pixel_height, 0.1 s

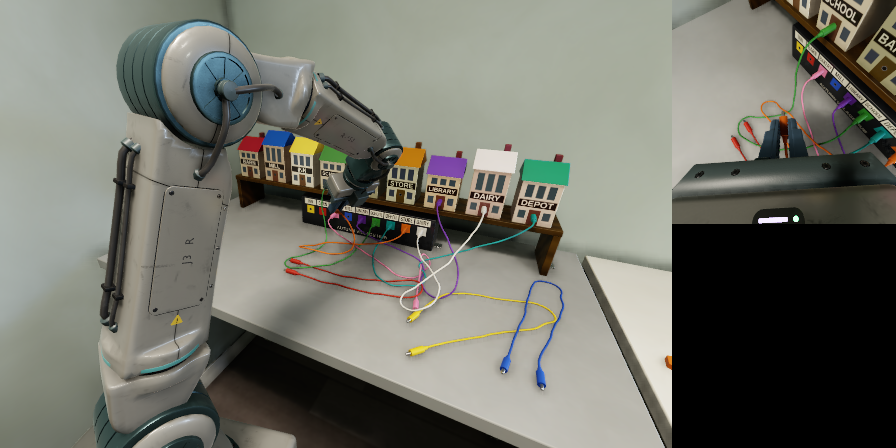R 2 278 684, -35 77 54, 84 0 55, 10. Base. Camera 430, 0 43 90, 100 -1 0

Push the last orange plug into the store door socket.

R345204155501519499490 B500500500
